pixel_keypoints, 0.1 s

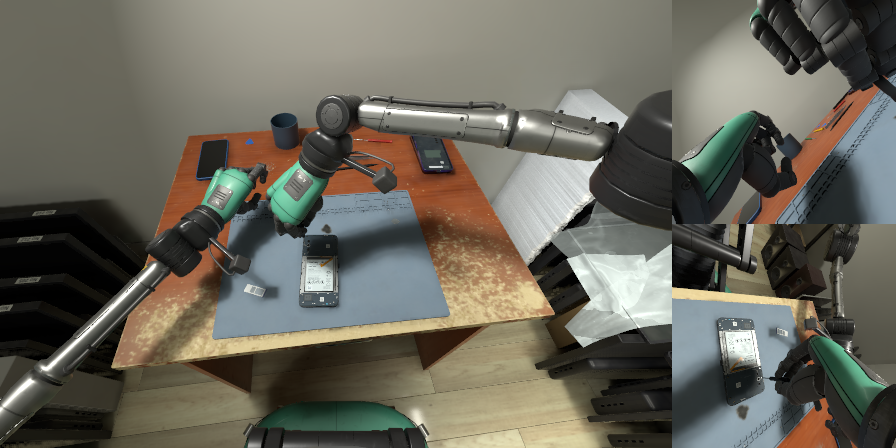R -63 6 519, -4 39 92, -71 63 -30, 0, tips 12 36 124, 21 50 123, 4 52 123, -9 33 67, -19 34 62. L -160 -79 603, 24 -21 95, -37 88 29, 11, tips 17 -29 106, 18 -65 108, 7 -44 74, -10 -40 66, -21 -39 60. Base. Head 0 44. Camera 1258, 0 -60 -80

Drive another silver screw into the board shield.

R457458500469500498463506503t500503499i500499500m500498499r500499501l500500500 L392452500423456501428432498t500501500i500500500m500500500r500500500l500500500 B500500500 E500500
